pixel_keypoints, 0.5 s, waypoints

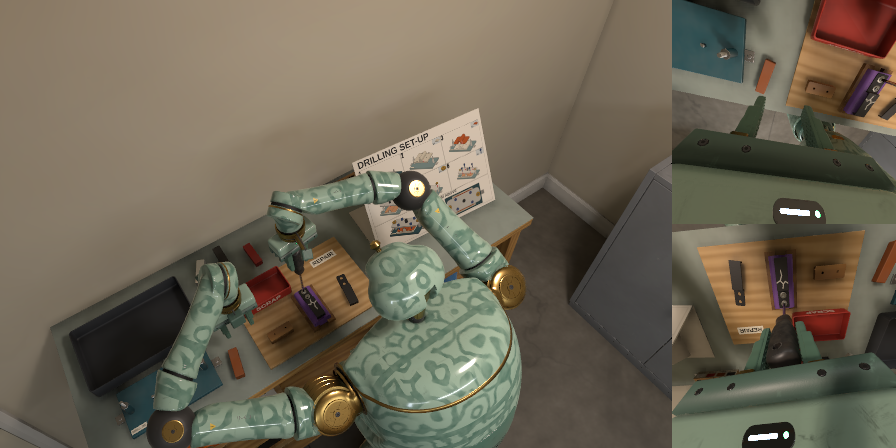R -96 93 1288, 6 62 79, -75 55 -37, 33. L -233 244 1225, 5 60 80, 83 -47 29, 50. Base. Camera 1269, -6 -60 -79

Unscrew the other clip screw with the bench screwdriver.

R455511501460549498462558505 L391615500
